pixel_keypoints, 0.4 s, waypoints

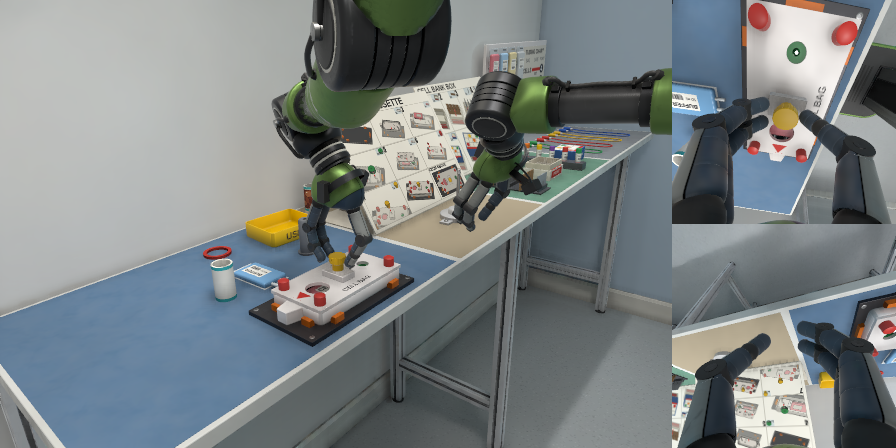R 250 -14 880, -16 77 61, -80 26 -54, 29, tips 0 -24 145, 12 22 146, -12 23 147. L 2 50 806, -1 93 38, 78 24 -57, 33, tips 0 26 145, 12 -24 146, -12 -24 147. Base. Camera 1248, -5 -94 -34

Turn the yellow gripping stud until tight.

R662402500t500500500i500500500m500500500 L501438508516540532484548467t500501500i500500500m500499500 B500500500
